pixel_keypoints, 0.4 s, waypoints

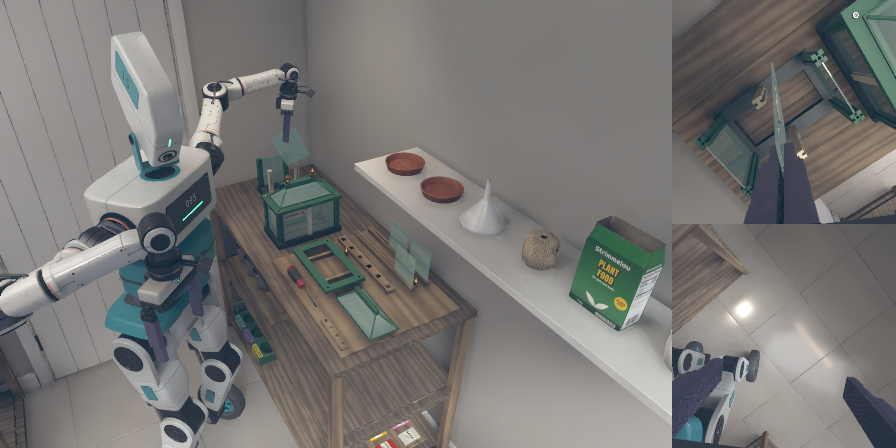R -331 231 1118, 0 83 56, -32 53 -79, 128. L -198 -336 2068, -11 85 52, 3 52 -85, 2. Base. Camera 1159, 0 -83 -56

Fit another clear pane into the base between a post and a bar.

R335596500 L455329501450369511451368505 B500500500
